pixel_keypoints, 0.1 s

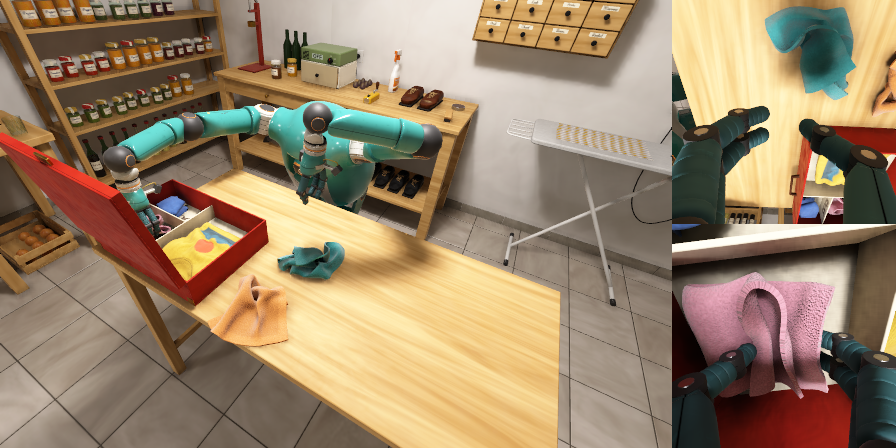R -596 17 988, -5 82 58, 84 35 -42, 52, tips 0 -35 145, 12 34 147, -12 34 146. L -75 -82 914, -13 74 66, -50 53 -68, 28, tips 0 23 145, 12 -22 147, -12 -22 146. Base. Camera 714, 5 -78 -63

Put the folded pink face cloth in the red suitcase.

R298457501304501502318514497t500500500i500501500m500501500 L477403500468463497479450503t500500500i500500500m500500500
